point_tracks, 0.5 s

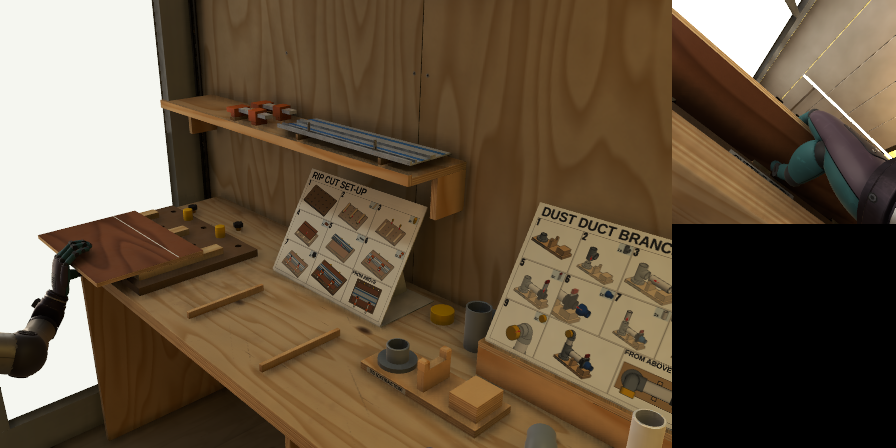R -687 78 1864, 69 -50 51, -30 -85 -43, 30, tips 15 24 124, 21 69 125, 4 69 125, -12 70 122, -28 71 109. Base. Camera 811, -1 -93 -37
0: (48.0, 274.5, 1.802)
1: (91.7, 258.5, 1.874)
2: (83.4, 243.5, 1.853)
3: (0.015, 0.024, 0.124)
4: (0.021, 0.069, 0.125)
5: (0.004, 0.069, 0.125)
6: (-0.012, 0.070, 0.122)
7: (-0.028, 0.071, 0.109)
base: (0.000, 0.000, 0.000)

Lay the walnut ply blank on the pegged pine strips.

0: (12.7, 282.2, 1.737)
1: (62.1, 272.8, 1.823)
2: (47.1, 244.7, 1.791)
3: (0.015, 0.000, 0.124)
4: (0.021, 0.093, 0.125)
5: (0.004, 0.093, 0.125)
6: (-0.012, 0.091, 0.122)
7: (-0.028, 0.094, 0.107)
